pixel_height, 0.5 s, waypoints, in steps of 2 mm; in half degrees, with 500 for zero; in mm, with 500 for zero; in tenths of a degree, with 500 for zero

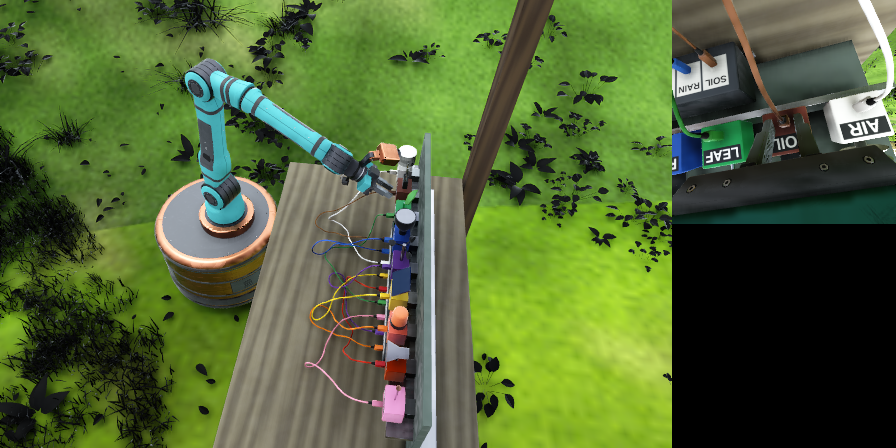R 202 1199 1138, 82 57 -10, 12 0 99, 28. Base. Camera 2198, 1 77 64, 100 -2 0

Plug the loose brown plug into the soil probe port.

R382187506500501501500 B500500500
